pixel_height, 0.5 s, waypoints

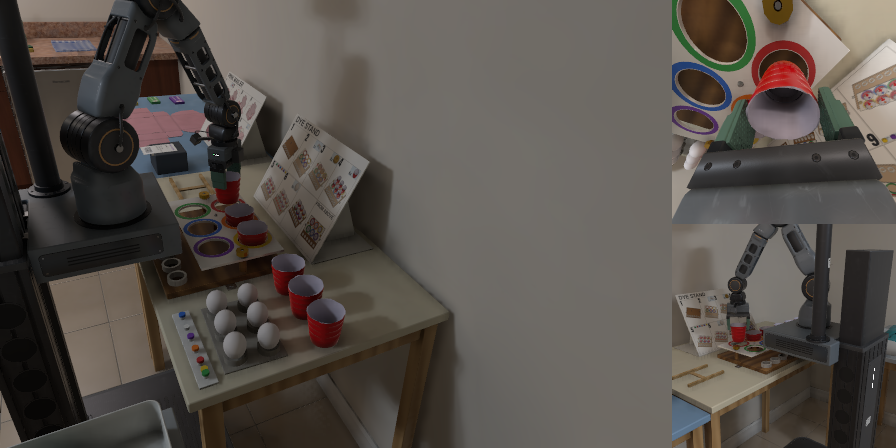R -270 564 1222, 1 100 0, 28 0 96, 73. Base. Camera 705, 3 49 87, 100 -6 0

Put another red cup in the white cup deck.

R226189107500500500498 B500500500
